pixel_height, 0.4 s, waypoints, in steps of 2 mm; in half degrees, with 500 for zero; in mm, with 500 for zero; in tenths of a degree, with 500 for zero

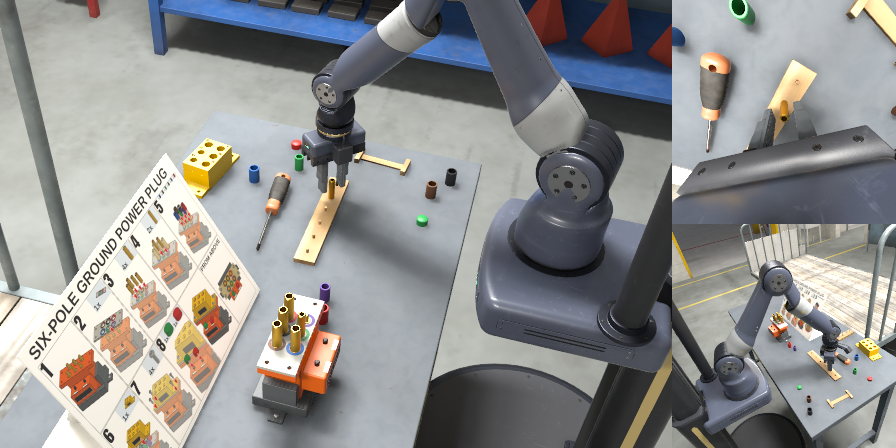R 36 1025 1236, 0 100 0, 87 0 49, 29. Base. Camera 1893, 3 68 74, 100 -4 0

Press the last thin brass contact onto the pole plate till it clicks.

R331181434500500500475 B500500500
